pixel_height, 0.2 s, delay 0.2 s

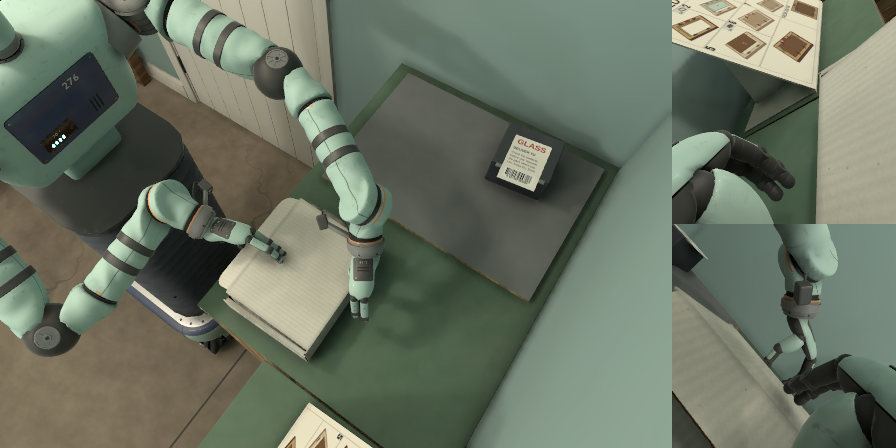R -187 859 359, 45 87 -20, 80 -49 -34, 81, tips 13 -14 102, 18 89 104, 3 90 105. L -2 875 264, 0 99 -10, 1 10 99, 42, tips 12 -13 104, 18 -67 105, 3 -67 105. Base. Camera 925, -5 90 43, 100 5 0

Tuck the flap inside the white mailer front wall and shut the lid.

R267252085500500500495t500507502i500500500m500500500 L358299050500500500502t502502500i500500500m500500500 B500500500
